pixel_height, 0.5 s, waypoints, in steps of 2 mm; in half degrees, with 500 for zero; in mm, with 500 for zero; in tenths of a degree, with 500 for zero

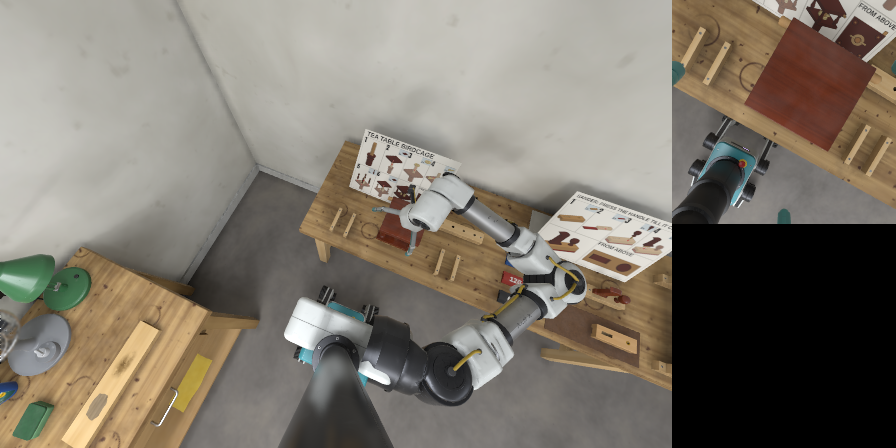R 227 864 344, 2 95 30, 92 10 -39, 175, tips 0 -106 193, 97 56 190, -97 56 190. Base. Camera 1983, 0 93 36, 100 0 0

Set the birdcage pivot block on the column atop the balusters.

R400224553500500500500t500500500i496497504m505497504 B500500500
